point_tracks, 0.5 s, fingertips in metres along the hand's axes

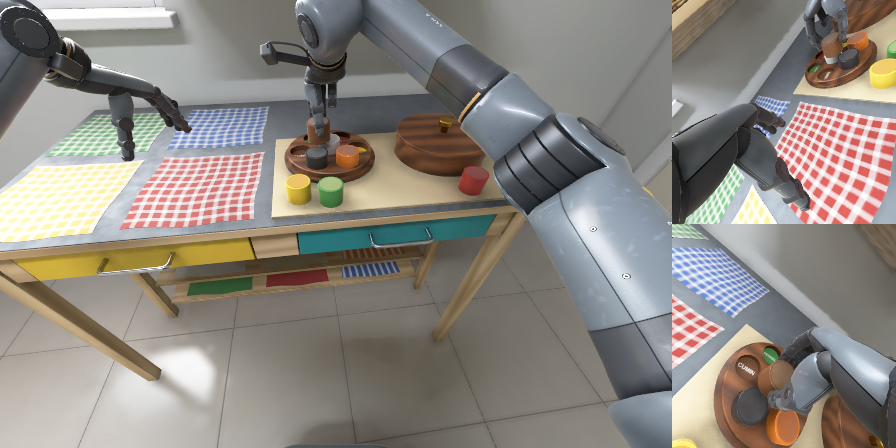R -37 -217 585, 1 71 70, -11 -70 71, 42, tips 17 17 124, 26 77 125, 6 76 124, -13 42 57. L -332 -158 505, 0 71 71, -42 65 -64, 96, tips 17 13 122, 29 -106 123, 6 -107 125, -18 -107 121. Base. Head 0 45. Camera 1151, 0 -71 -71
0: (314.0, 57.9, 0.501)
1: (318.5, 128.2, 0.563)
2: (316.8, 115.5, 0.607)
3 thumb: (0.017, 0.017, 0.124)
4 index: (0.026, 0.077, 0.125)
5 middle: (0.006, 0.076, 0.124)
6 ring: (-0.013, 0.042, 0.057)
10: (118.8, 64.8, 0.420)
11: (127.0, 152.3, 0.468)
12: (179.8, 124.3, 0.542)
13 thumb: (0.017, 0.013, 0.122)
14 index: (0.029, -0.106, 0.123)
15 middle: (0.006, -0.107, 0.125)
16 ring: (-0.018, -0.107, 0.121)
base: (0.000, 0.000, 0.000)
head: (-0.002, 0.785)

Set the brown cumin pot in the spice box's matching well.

0: (292.6, 71.6, 0.530)
1: (299.1, 135.3, 0.598)
2: (298.5, 125.7, 0.631)
3 thumb: (0.018, 0.033, 0.121)
4 index: (0.025, 0.068, 0.124)
5 middle: (0.006, 0.067, 0.122)
10: (118.7, 64.8, 0.420)
11: (127.0, 152.3, 0.468)
12: (179.8, 124.3, 0.542)
head: (0.000, 0.785)
